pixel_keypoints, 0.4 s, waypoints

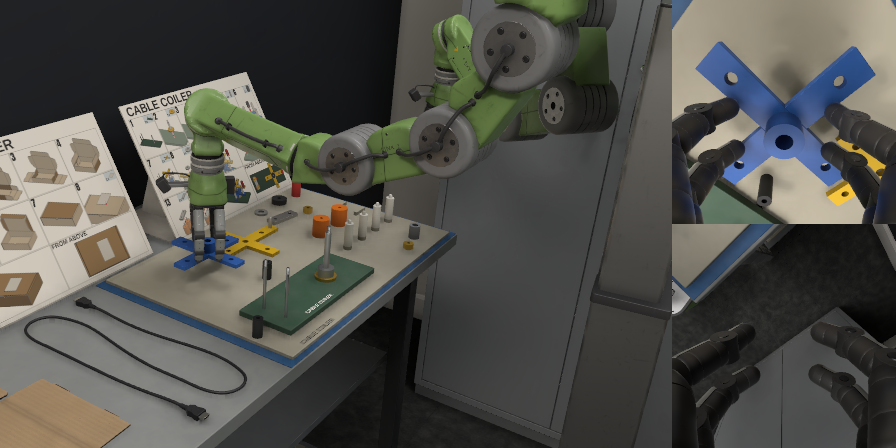R 239 -182 1856, -7 91 41, -37 -41 84, 40, tips 19 -28 147, 18 28 147, -18 27 146, -18 -28 147. L -241 38 1493, -8 91 41, -23 -42 88, 62, tips 16 37 147, 18 -41 147, -18 -39 147, -18 39 147. Base. Camera 737, 7 -91 -41

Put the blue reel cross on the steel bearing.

R608306500609389498595374502t500500500i500501500m500500500r500500500 L441383495436463490442486499t502482496i500528494m500528493r500471493 B500500500
